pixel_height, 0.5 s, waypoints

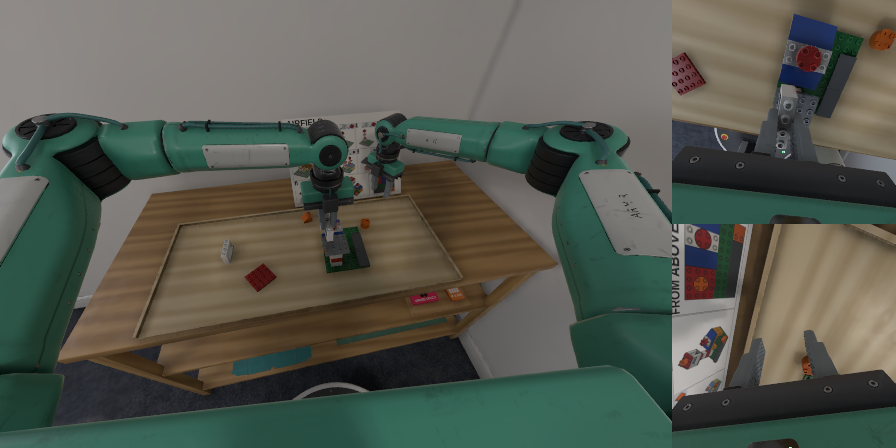R 151 476 609, 0 100 0, 63 0 -77, 46. L -21 410 389, -1 100 -1, 98 1 22, 14. Base. Camera 571, 0 73 69, 100 0 0

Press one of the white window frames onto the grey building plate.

R379189094 L344230144500506499492 B500500500
